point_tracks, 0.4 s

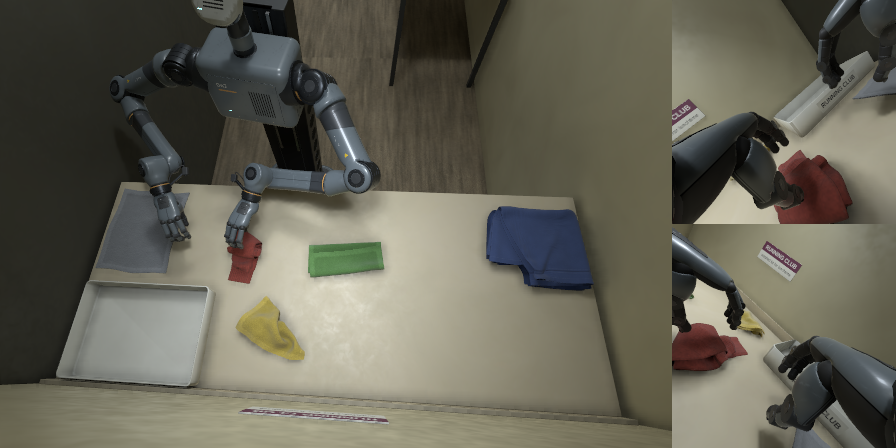R -510 18 1190, 16 68 72, 26 67 -70, 49, tips 16 14 123, 27 80 125, 6 80 125, -16 80 121. L -331 39 1201, -13 72 68, 34 -61 72, 61, tips 17 -8 123, 27 -85 125, 6 -86 125, -16 -86 121. Base. Camera 1196, -4 -39 -92
0: (166.4, 202.8, 1.104)
1: (184.6, 221.5, 1.214)
2: (184.0, 235.4, 1.166)
3: (0.016, 0.014, 0.123)
4: (0.027, 0.080, 0.125)
5: (0.006, 0.080, 0.125)
6: (-0.016, 0.080, 0.121)
10: (235.9, 208.2, 1.119)
11: (244.2, 227.3, 1.229)
12: (231.4, 242.2, 1.172)
13: (0.017, -0.008, 0.123)
14: (0.027, -0.085, 0.125)
15: (0.006, -0.086, 0.125)
16: (-0.016, -0.086, 0.121)
base: (0.000, 0.000, 0.000)

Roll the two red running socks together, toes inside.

0: (166.4, 202.7, 1.104)
1: (184.7, 221.5, 1.214)
2: (184.0, 235.4, 1.166)
4: (0.026, 0.079, 0.125)
6: (-0.015, 0.080, 0.121)
10: (238.0, 205.4, 1.125)
11: (246.0, 225.2, 1.235)
12: (232.5, 240.0, 1.174)
13: (0.017, -0.007, 0.123)
14: (0.027, -0.087, 0.125)
15: (0.006, -0.087, 0.125)
16: (-0.016, -0.087, 0.121)
